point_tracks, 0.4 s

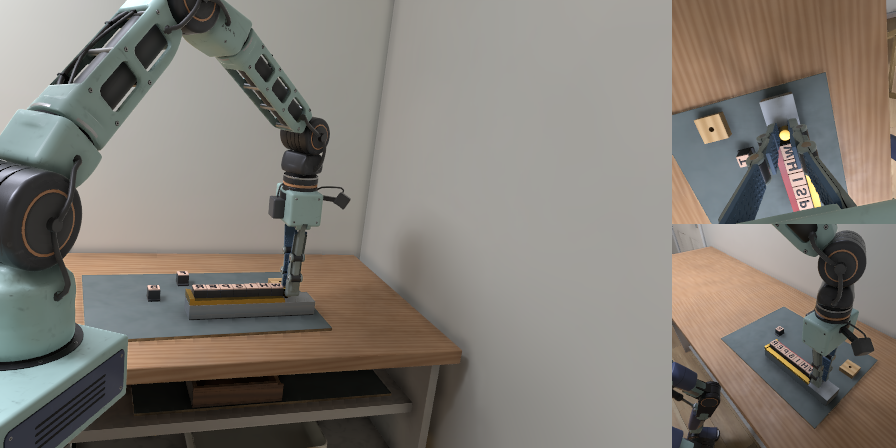R -85 110 1212, -11 96 25, 37 27 -89, 15. Camera 482, 12 -96 -25
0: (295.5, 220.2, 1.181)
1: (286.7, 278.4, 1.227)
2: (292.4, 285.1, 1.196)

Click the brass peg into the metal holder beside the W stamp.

0: (295.0, 225.1, 1.184)
1: (287.4, 284.5, 1.223)
2: (290.6, 288.4, 1.205)
